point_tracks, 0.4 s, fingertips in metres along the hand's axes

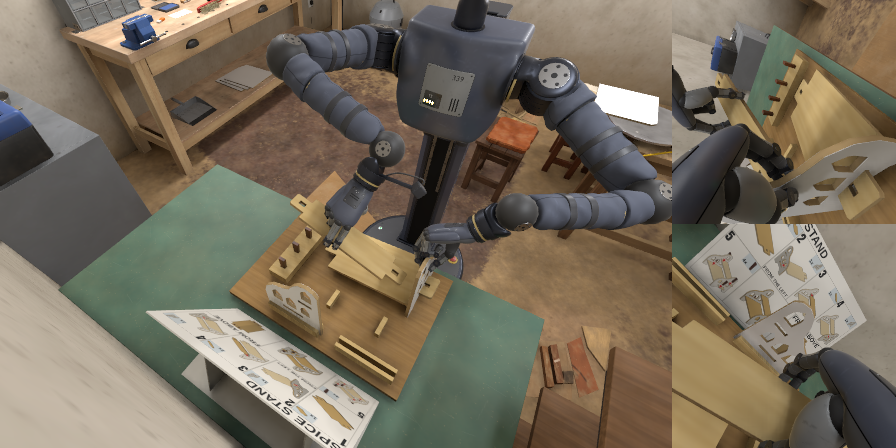R 15 20 798, -22 50 84, -56 64 -53, 63, tips 15 8 125, 24 87 125, 6 87 125, -10 40 59, -20 37 55. L 213 94 783, -28 86 43, 83 45 -35, 2, tips 15 -38 124, 24 -56 125, 7 -56 125, -10 -41 57, -21 -38 54. Base. Camera 1653, -1 -63 -77
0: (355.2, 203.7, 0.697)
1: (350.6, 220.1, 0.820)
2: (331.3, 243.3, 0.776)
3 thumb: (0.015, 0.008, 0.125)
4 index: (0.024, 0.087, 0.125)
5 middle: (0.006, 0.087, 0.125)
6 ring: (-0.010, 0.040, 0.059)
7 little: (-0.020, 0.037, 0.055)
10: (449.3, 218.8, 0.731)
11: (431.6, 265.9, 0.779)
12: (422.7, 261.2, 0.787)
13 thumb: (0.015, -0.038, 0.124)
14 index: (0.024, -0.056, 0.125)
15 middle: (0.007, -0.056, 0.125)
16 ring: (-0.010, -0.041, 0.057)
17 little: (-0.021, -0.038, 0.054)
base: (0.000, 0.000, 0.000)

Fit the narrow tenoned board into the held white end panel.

0: (367.9, 199.4, 0.693)
1: (358.4, 216.8, 0.813)
2: (342.7, 235.7, 0.777)
3 thumb: (0.018, 0.052, 0.113)
4 index: (0.022, 0.063, 0.122)
5 middle: (0.006, 0.063, 0.120)
7 little: (-0.019, 0.037, 0.056)
10: (449.1, 219.5, 0.732)
11: (431.1, 266.2, 0.781)
12: (423.1, 262.0, 0.788)
13 thumb: (0.020, -0.077, 0.102)
14 index: (0.019, -0.035, 0.116)
15 middle: (0.005, -0.039, 0.115)
16 ring: (-0.011, -0.042, 0.057)
17 little: (-0.020, -0.038, 0.054)
